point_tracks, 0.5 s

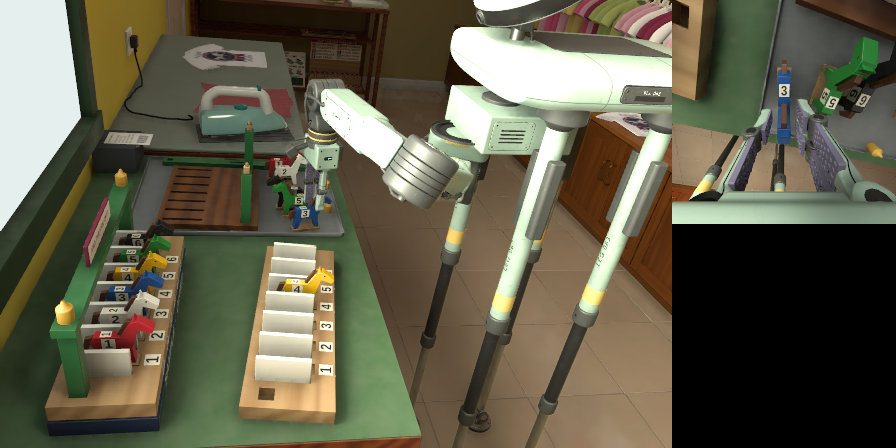R -44 -58 1283, -10 86 51, -38 -50 78, 30. Base. Camera 1524, 10 -86 -50
0: (320.2, 150.1, 1.223)
1: (319.6, 203.1, 1.264)
2: (312.1, 193.1, 1.302)
base: (0.000, 0.000, 0.000)

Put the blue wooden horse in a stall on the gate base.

0: (320.2, 152.4, 1.225)
1: (317.7, 202.8, 1.276)
2: (313.8, 197.4, 1.296)
